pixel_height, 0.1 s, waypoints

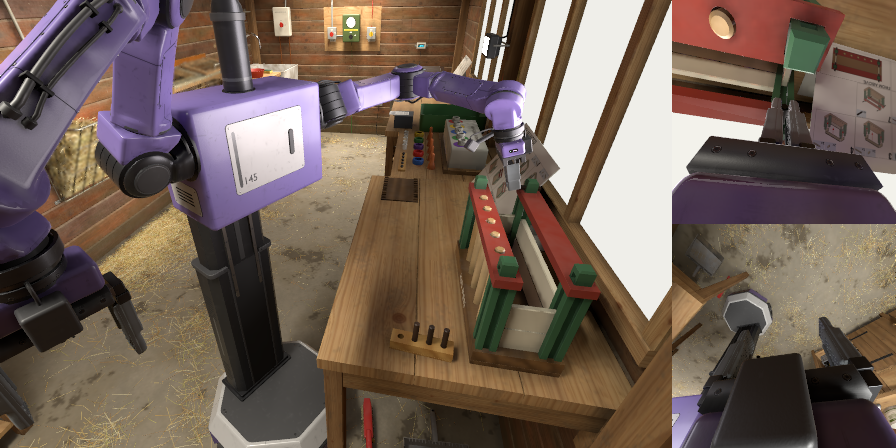R -262 310 223, 0 100 0, -64 0 -76, 94. L 443 393 813, 30 95 -6, 19 0 98, 11. Base. Camera 638, -1 53 85, 100 2 0

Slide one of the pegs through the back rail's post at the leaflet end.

R080370328 L517183244500501500489 B500500500
